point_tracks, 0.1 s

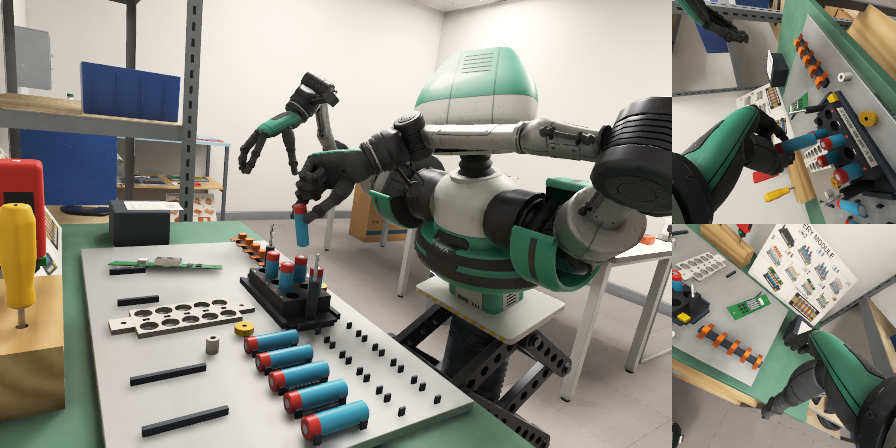R -146 -124 969, -12 96 24, -84 3 -54, 96, tips 15 -12 123, 21 106 124, 4 106 125, -13 107 122, -28 104 102. L -54 -16 701, -58 72 -38, 72 22 -66, 6, tips 15 -32 124, 15 -62 125, 6 -45 63, -10 -42 56, -22 -41 52. Base. Camera 313, 13 -96 -24
0: (275.2, 114.4, 0.941)
1: (293.5, 169.5, 1.000)
2: (246.2, 167.4, 0.938)
3: (0.015, -0.012, 0.123)
4: (0.021, 0.106, 0.124)
5: (0.004, 0.106, 0.125)
6: (-0.013, 0.107, 0.122)
7: (-0.028, 0.104, 0.102)
10: (343.9, 164.6, 0.747)
11: (307.8, 215.2, 0.692)
12: (297.2, 211.9, 0.710)
13: (0.015, -0.032, 0.124)
14: (0.015, -0.062, 0.125)
15: (0.006, -0.045, 0.063)
16: (-0.010, -0.042, 0.056)
17: (-0.022, -0.041, 0.052)
base: (0.000, 0.000, 0.000)

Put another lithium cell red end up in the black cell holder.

0: (275.0, 114.3, 0.941)
1: (293.3, 169.4, 1.000)
2: (246.1, 167.3, 0.938)
10: (336.9, 177.0, 0.792)
11: (296.9, 217.2, 0.728)
12: (289.2, 214.4, 0.741)
13: (0.017, -0.052, 0.118)
14: (0.018, -0.043, 0.118)
17: (-0.021, -0.041, 0.052)
